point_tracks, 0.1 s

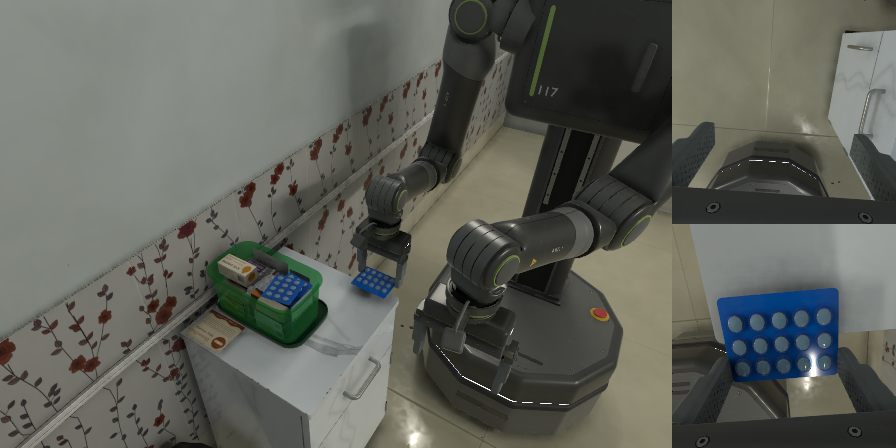R 99 111 1015, 0 80 59, -83 -33 45, 82. L 177 203 665, 1 80 60, -83 -33 45, 110. Camera 727, -1 -80 -60
0: (382.4, 229.9, 0.944)
1: (399.7, 281.6, 0.992)
2: (359.6, 264.1, 1.039)
10: (469.5, 305.0, 0.594)
11: (415.3, 342.4, 0.695)
12: (500.0, 383.7, 0.636)

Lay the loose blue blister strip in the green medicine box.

0: (382.5, 227.8, 0.941)
1: (399.6, 279.5, 0.990)
2: (360.1, 262.4, 1.035)
10: (469.7, 304.9, 0.594)
11: (415.4, 342.2, 0.695)
12: (500.1, 383.6, 0.636)
